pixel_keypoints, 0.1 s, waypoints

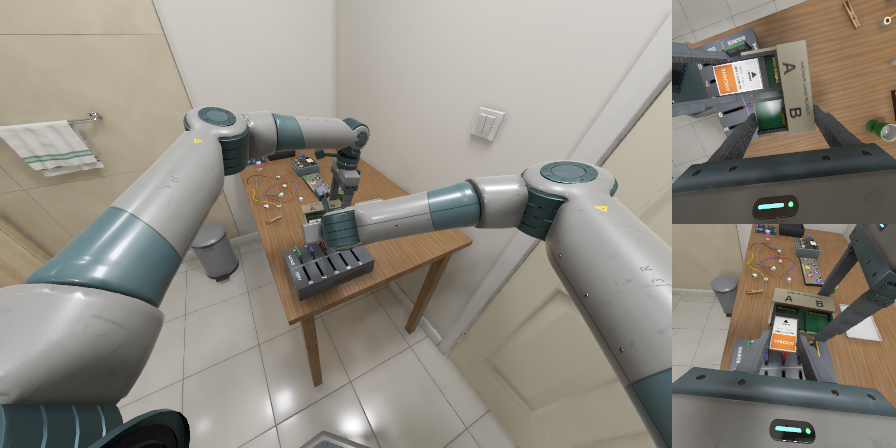R -47 16 677, -23 2 97, 95 -20 23, 53. L 2 -42 765, -17 78 60, -28 -62 73, 100. Camera 614, 0 -77 -64

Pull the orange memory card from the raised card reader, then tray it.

R495519456476521465497514462 L505432501495467495504494505
